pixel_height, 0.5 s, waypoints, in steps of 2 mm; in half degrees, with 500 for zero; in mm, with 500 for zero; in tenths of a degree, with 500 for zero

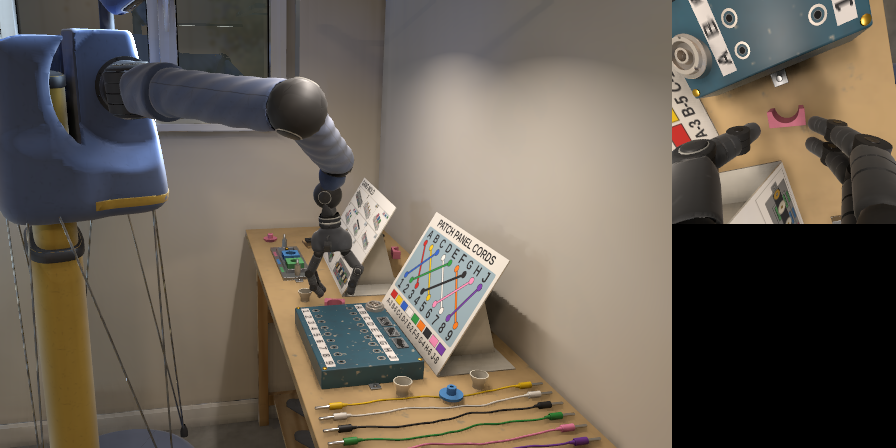R 12 647 1646, 10 99 -2, -98 10 19, 61, tips 0 -43 177, 15 41 178, -15 41 178. Base. Camera 1566, 1 27 96, 100 -2 0

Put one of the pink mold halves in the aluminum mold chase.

R334293452500500500501t500499500i500500500m500500500 B500500500
